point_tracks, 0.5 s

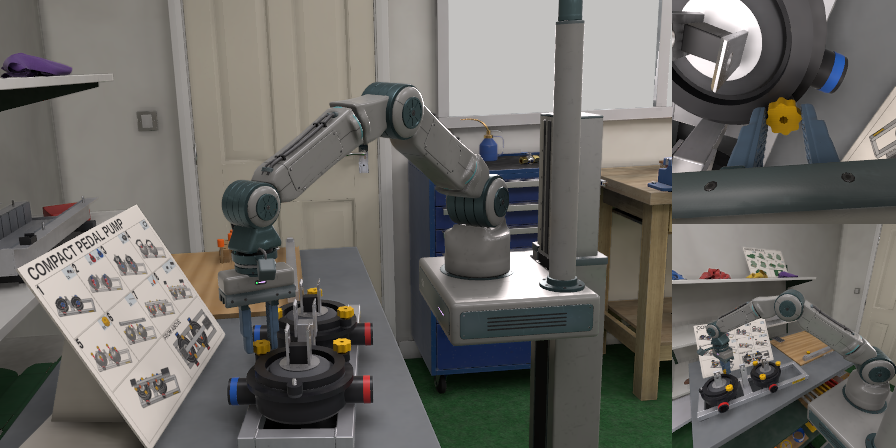R -120 188 1112, 4 98 22, -92 12 -37, 29. Base. Camera 1399, -4 -97 -22
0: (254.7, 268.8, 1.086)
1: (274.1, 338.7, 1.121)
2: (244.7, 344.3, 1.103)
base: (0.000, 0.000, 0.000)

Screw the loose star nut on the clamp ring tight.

0: (254.1, 270.0, 1.084)
1: (263.1, 344.5, 1.103)
2: (255.3, 341.3, 1.117)
base: (0.000, 0.000, 0.001)
